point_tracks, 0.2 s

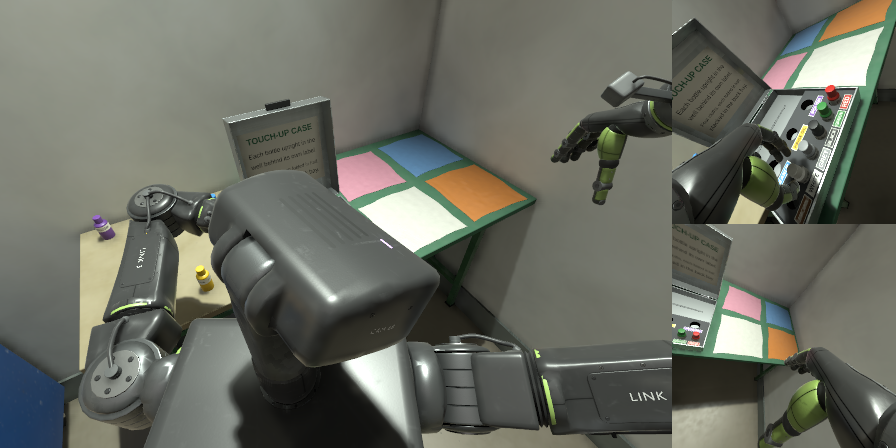R 398 -81 525, 1 73 68, 1 -68 73, 96, tips 15 -12 123, 21 106 124, 4 106 125, -13 107 122, -28 104 102. L -35 93 786, 1 72 70, -8 69 -72, 36, tips 16 -21 124, 23 -72 126, 6 -72 125, -10 -40 66, -21 -39 60. Base. Camera 1497, -1 -73 -68
0: (621.3, 101.3, 0.444)
1: (598.5, 195.5, 0.483)
2: (559.4, 155.4, 0.568)
3: (0.015, -0.012, 0.123)
4: (0.021, 0.106, 0.124)
5: (0.004, 0.106, 0.125)
6: (-0.013, 0.107, 0.122)
7: (-0.028, 0.104, 0.102)
10: (318.3, 226.1, 0.702)
11: (319.4, 269.9, 0.766)
12: (321.9, 252.2, 0.806)
13: (0.016, -0.021, 0.124)
14: (0.023, -0.072, 0.126)
15: (0.006, -0.072, 0.125)
16: (-0.010, -0.040, 0.066)
17: (-0.021, -0.039, 0.060)
base: (0.000, 0.000, 0.000)

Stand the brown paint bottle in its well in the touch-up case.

0: (621.2, 101.3, 0.444)
1: (598.4, 195.5, 0.483)
2: (559.3, 155.4, 0.568)
10: (318.6, 223.9, 0.698)
11: (319.7, 268.1, 0.762)
12: (322.2, 250.5, 0.801)
13: (0.015, -0.021, 0.125)
15: (0.006, -0.073, 0.125)
